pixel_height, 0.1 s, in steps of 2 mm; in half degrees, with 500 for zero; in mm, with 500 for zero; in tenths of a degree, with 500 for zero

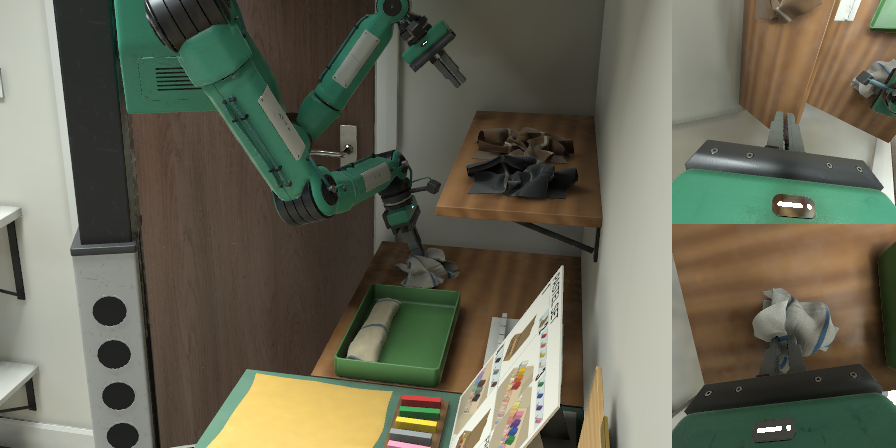R 178 779 1879, 35 93 -7, -24 1 -97, 12. L 258 396 1919, 66 74 -16, -72 68 13, 4. Base. Camera 1629, 0 35 94, 100 1 0

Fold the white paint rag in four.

R412257418500500505495 L457079617500500500503 B500500500
